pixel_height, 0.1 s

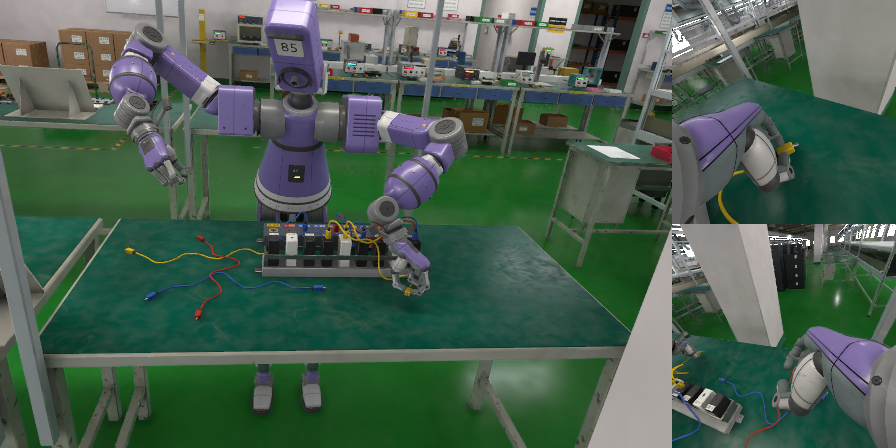R -339 425 1158, 62 77 12, 15 3 -99, 9, tips 17 30 107, 18 64 108, 6 44 74, -10 40 66. L 232 658 1077, -8 97 -23, -93 1 36, 2, tips 18 -34 106, 18 -57 108, 7 -45 63, -10 -42 56. Base. Camera 692, 3 40 91, 100 -7 0

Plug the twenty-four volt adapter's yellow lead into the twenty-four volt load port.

R185181267500500500499t501500500i500500500m500500499r500500500 L409277083500505497499t500492497i501509495m500500500r500501501 B500500500
